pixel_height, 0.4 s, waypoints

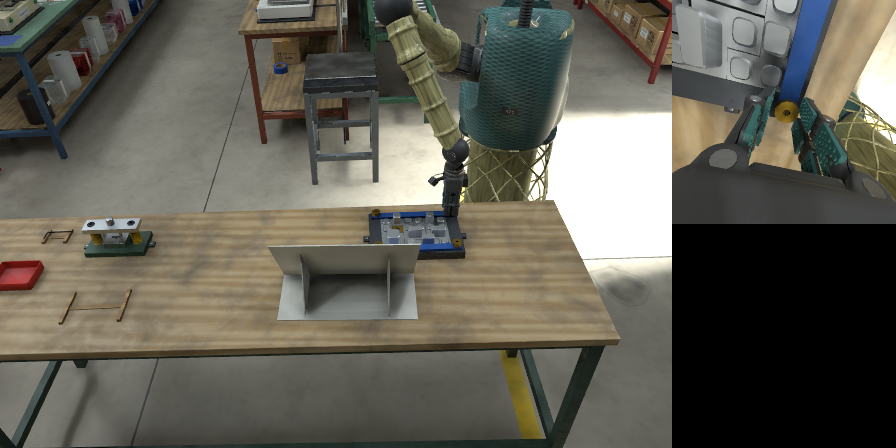R 335 1207 1512, 0 100 0, 5 0 100, 34. Base. Camera 1276, -3 64 77, 100 5 0

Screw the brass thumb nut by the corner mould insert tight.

R449206068500400500500 B500500500
